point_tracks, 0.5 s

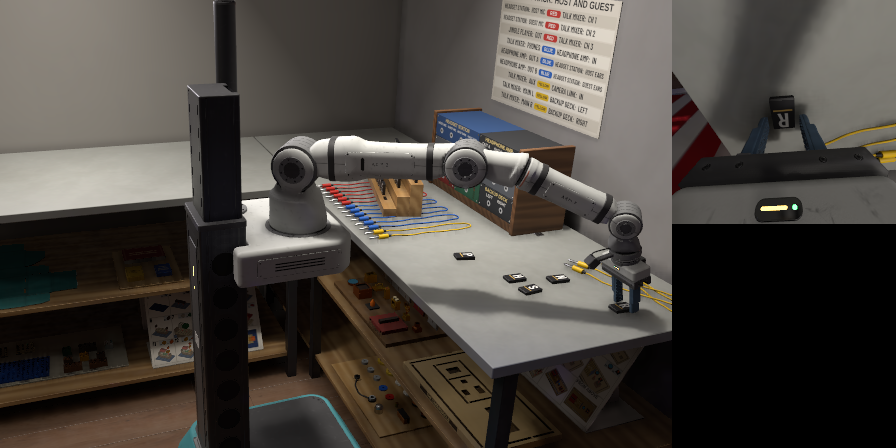R 690 185 1670, 20 87 45, -34 -37 86, 44. Base. Camera 796, 3 -93 -38
0: (624.5, 258.2, 1.615)
1: (634.6, 307.3, 1.642)
2: (615.9, 294.8, 1.697)
base: (0.000, 0.000, 0.000)

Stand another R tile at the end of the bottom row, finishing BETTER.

0: (624.2, 260.0, 1.617)
1: (631.1, 306.8, 1.654)
2: (618.9, 298.5, 1.690)
